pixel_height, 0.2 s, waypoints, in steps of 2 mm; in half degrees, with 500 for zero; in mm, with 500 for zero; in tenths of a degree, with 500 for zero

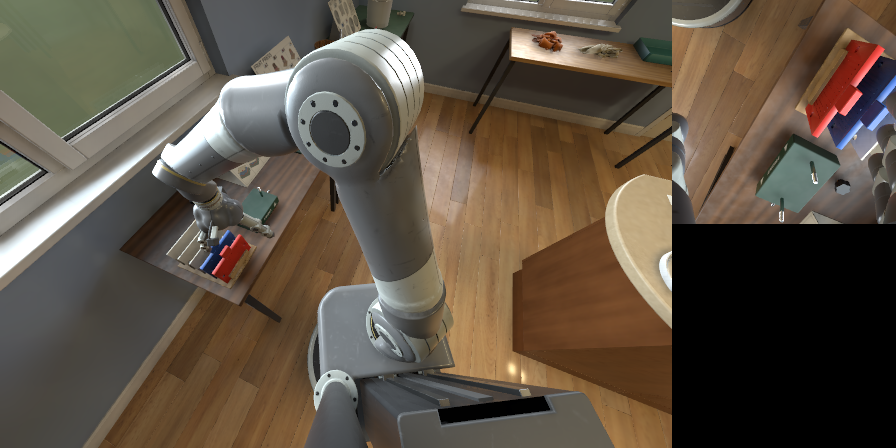R -297 603 318, 0 100 0, -100 0 -9, 152, tips 0 -92 176, 30 90 178, 0 90 178, -30 90 178. Base. Camera 1605, 0 86 51, 100 0 0

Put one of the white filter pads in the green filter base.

R236234500500502500489t500512500i500488500m500488500r500488500
